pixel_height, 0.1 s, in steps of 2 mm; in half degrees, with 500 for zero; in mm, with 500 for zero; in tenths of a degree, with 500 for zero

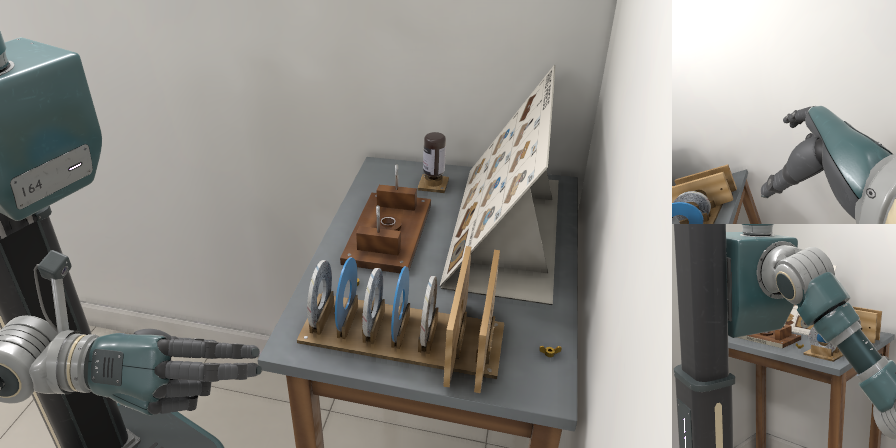R -145 507 507, 85 39 36, 53 -50 -69, 96, tips 15 -12 123, 24 105 124, 6 106 125, -10 40 67, -22 39 60. Base. Camera 1540, -3 56 83, 100 5 0

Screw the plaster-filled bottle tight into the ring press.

R249311521464486502500t500500500i500500500m499500500r500500500l500500500 B500500500
